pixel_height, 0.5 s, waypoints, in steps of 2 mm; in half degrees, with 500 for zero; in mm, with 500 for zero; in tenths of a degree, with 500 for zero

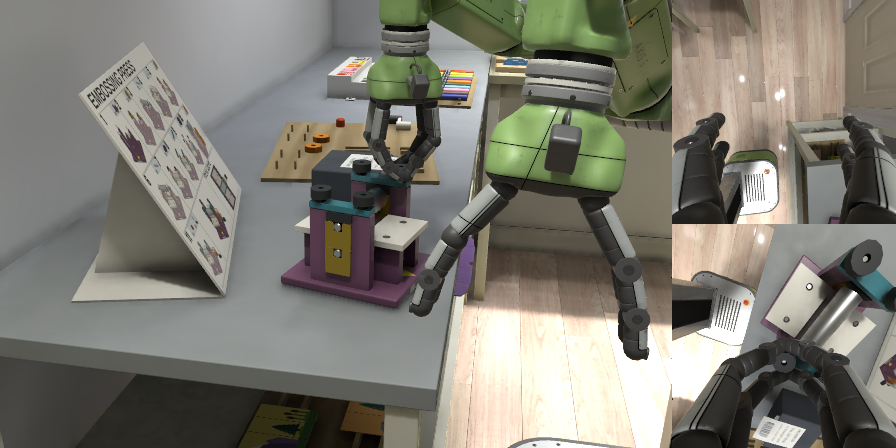R 86 294 954, 0 100 0, -98 0 -17, 0, tips 19 -3 146, 18 6 146, -18 7 147, -18 -1 143. L 139 260 487, -13 97 -21, -96 -7 28, 126, tips 18 74 147, 18 -74 147, -18 -74 147, -18 74 147. Base. Camera 1229, 0 36 93, 100 0 0

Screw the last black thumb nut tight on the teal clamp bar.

R400166468500567500500t499530479i500459467m500459467r500535472 L526312485 B500500500
